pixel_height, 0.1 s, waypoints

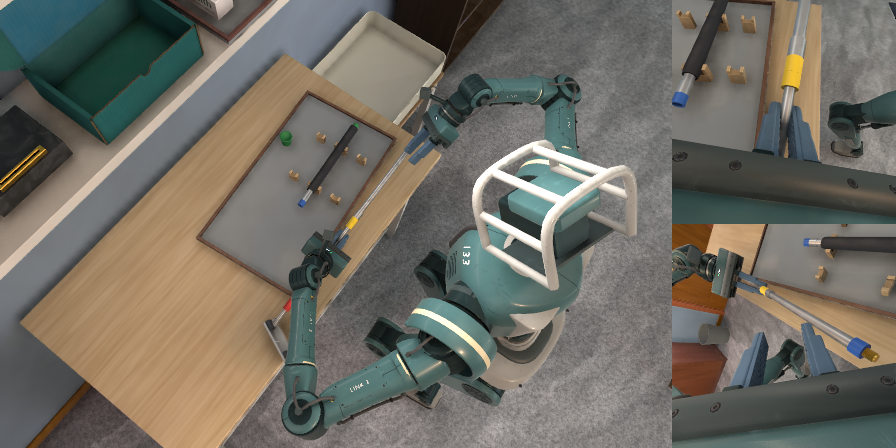R 243 1173 661, -60 68 -43, -11 46 88, 38. L 76 1320 496, 43 56 71, 80 13 -59, 10. Base. Camera 1420, 4 93 37, 100 -5 0

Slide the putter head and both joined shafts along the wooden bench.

R419138234536434563500 L341236100500500500490 B501500500
